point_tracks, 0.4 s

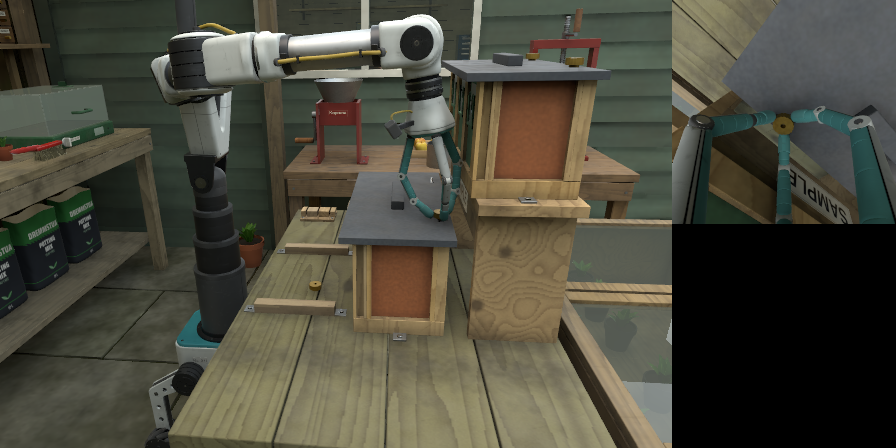R 187 -22 858, 19 92 33, -12 -31 94, 23, tips 0 -18 198, 15 8 198, -16 9 199. Base. Camera 500, -2 -93 -36
0: (430.7, 145.4, 0.818)
1: (443.2, 214.5, 0.838)
2: (435.4, 207.4, 0.879)
3: (0.000, -0.018, 0.198)
4: (0.015, 0.008, 0.198)
5: (-0.016, 0.009, 0.199)
base: (0.000, 0.000, 0.000)

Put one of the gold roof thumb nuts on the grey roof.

0: (430.5, 145.5, 0.818)
1: (443.5, 215.1, 0.835)
2: (435.1, 207.0, 0.881)
3: (0.000, -0.021, 0.198)
4: (0.017, 0.009, 0.198)
5: (-0.018, 0.011, 0.198)
